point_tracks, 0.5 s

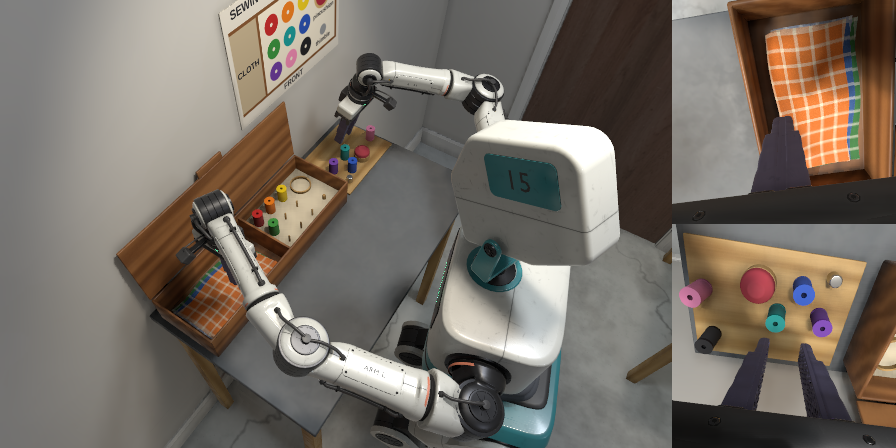R 21 -260 1398, -23 45 87, -55 67 -49, 35. L -231 123 1107, -1 58 81, -83 -46 31, 0. Base. Camera 1107, 1 -58 -81
0: (353.2, 106.1, 1.294)
1: (347.4, 127.8, 1.412)
2: (337.2, 138.7, 1.385)
10: (225.1, 248.4, 1.009)
11: (231.0, 274.3, 1.110)
12: (237.7, 278.6, 1.104)
base: (0.000, 0.000, 0.000)

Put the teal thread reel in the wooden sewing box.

0: (355.2, 113.1, 1.329)
1: (349.5, 133.6, 1.447)
2: (339.5, 144.4, 1.420)
